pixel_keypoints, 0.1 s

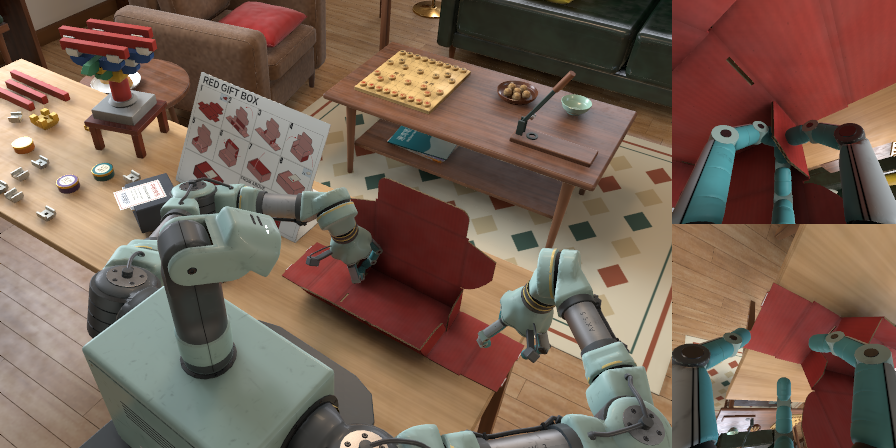R 321 216 1207, -17 57 80, -78 -57 25, 69, tips 0 -51 147, 34 19 141, -33 19 140. L 60 101 1429, 27 55 79, -78 -36 52, 0, tips 0 10 131, 6 -5 132, -4 -4 132. Base. Camera 1806, 0 -74 -67

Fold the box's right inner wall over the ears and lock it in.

R692624502682684504651650500t500511494i490495491m509495492 L512525503520563504531571501t500484489i481513479m519514479
